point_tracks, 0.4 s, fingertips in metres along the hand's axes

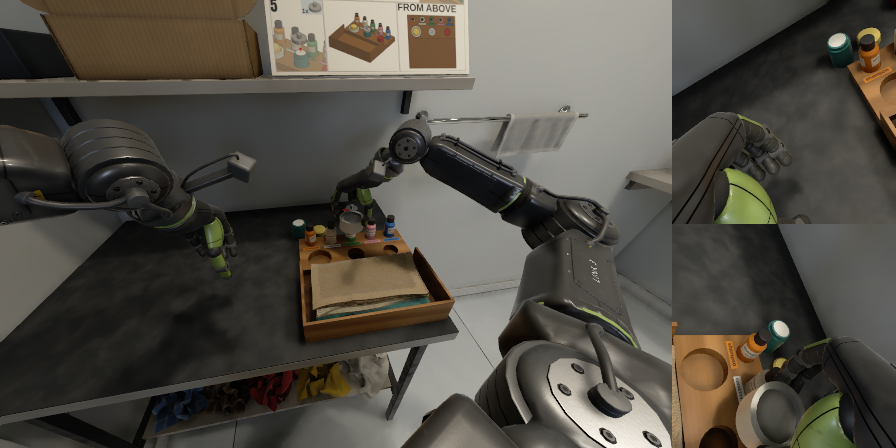R 38 -18 559, -1 81 59, -85 -32 43, 53, tips 15 11 124, 24 79 125, 6 79 125, -10 42 56, -22 42 51. L -192 65 397, 14 86 49, 31 43 -84, 46, tips 15 -16 124, 21 -77 125, 4 -78 125, -13 -78 122, -28 -80 109. Base. Head -33 35. Camera 444, 0 -81 -58
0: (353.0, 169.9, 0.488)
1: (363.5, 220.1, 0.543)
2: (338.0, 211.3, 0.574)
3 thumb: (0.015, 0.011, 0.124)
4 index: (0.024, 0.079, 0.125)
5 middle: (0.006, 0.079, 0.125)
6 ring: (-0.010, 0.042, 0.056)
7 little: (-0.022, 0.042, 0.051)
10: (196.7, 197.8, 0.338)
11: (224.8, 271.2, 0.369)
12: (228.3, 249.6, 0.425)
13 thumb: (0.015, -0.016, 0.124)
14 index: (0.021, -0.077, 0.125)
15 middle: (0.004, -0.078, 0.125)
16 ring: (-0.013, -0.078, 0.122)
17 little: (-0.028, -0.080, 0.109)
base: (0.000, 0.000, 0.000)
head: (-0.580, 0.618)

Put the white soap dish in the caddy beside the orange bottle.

0: (343.0, 173.6, 0.477)
1: (352.9, 222.0, 0.540)
2: (330.0, 217.8, 0.554)
3 thumb: (0.017, 0.033, 0.122)
4 index: (0.023, 0.068, 0.124)
5 middle: (0.006, 0.068, 0.123)
6 ring: (-0.010, 0.042, 0.057)
7 little: (-0.021, 0.041, 0.051)
10: (196.7, 197.7, 0.338)
11: (224.9, 271.2, 0.369)
12: (228.4, 249.6, 0.425)
14 index: (0.021, -0.078, 0.125)
16 ring: (-0.013, -0.077, 0.122)
17 little: (-0.028, -0.079, 0.109)
head: (-0.578, 0.618)
